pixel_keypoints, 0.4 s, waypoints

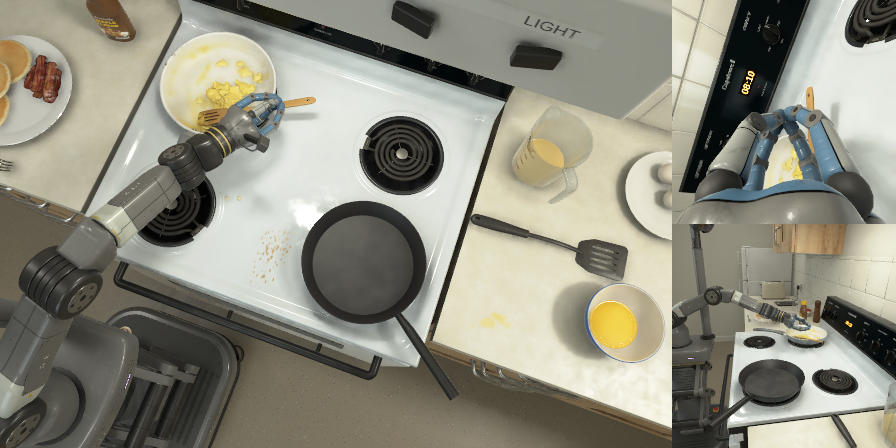R -119 -237 1050, 68 -59 43, -36 24 90, 0, tips 0 -5 124, 9 0 124, 0 6 123, -9 0 124. Camera 1101, 1 -26 -97

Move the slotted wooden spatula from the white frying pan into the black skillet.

R404397524438344544435350541t500504497i494500497m500494497r506500496
